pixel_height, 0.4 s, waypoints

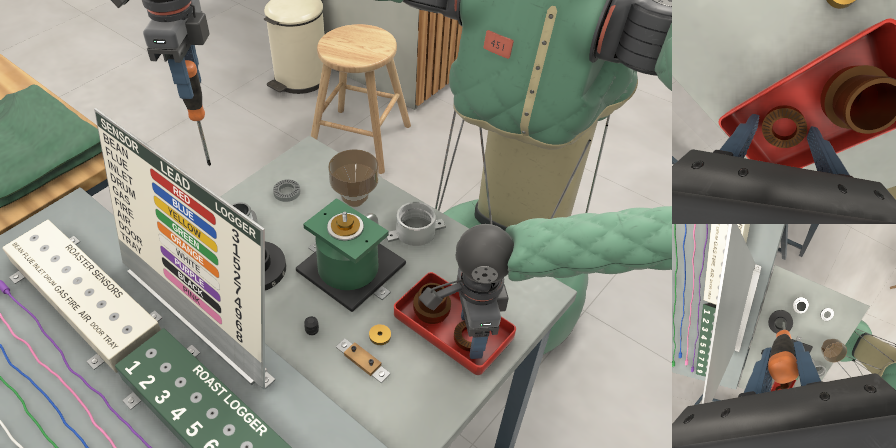R -259 586 867, 0 100 -1, 17 1 99, 29. L 181 970 651, 0 100 0, -5 0 100, 68. Camera 989, -4 72 69, 100 5 0

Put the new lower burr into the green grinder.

R188083403500500500495 L472325036500500500500
